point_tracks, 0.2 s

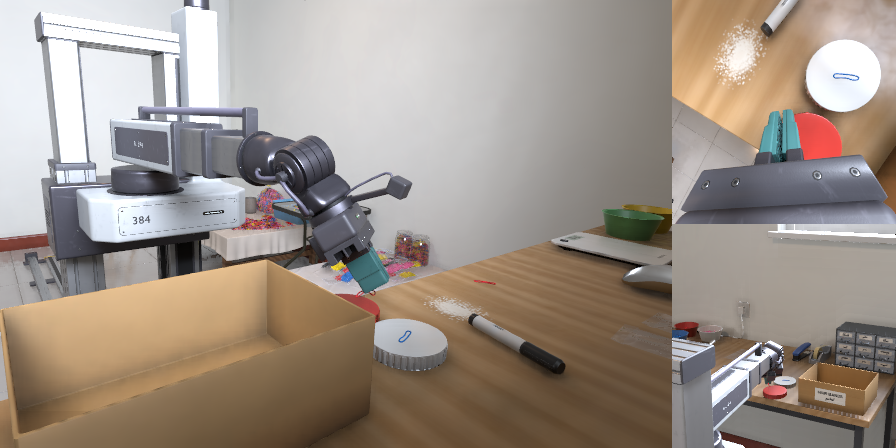R 52 76 603, 52 85 7, -22 21 -95, 3. Camera 265, 4 -97 -23
0: (327.5, 204.0, 0.594)
1: (373.4, 274.9, 0.614)
2: (371.2, 280.3, 0.592)

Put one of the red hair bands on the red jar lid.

0: (315.4, 205.1, 0.592)
1: (359.8, 277.2, 0.613)
2: (356.5, 283.5, 0.588)
